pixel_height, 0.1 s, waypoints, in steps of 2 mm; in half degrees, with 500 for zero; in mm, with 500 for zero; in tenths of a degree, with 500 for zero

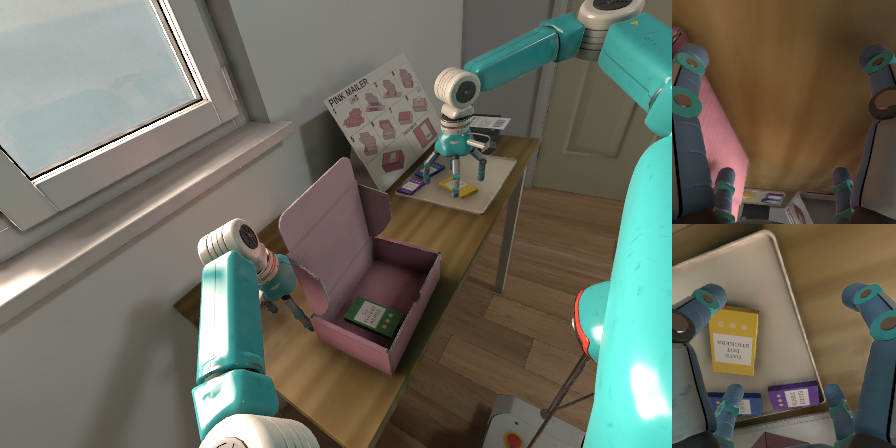R 199 451 676, 0 100 0, -98 0 20, 106, tips 0 -60 123, 60 0 123, 0 60 123, -60 0 124. L -167 491 418, 26 92 28, -93 32 -16, 126, tips 0 72 123, 73 0 123, 0 -73 123, -73 0 123. Base. Camera 1273, -13 61 78, 98 20 0

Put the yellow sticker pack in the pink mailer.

R457165407500521500501t500499500i500500500m500500500r500500500 L302292391t500500500i500500500m500500500r500500500 B500500500
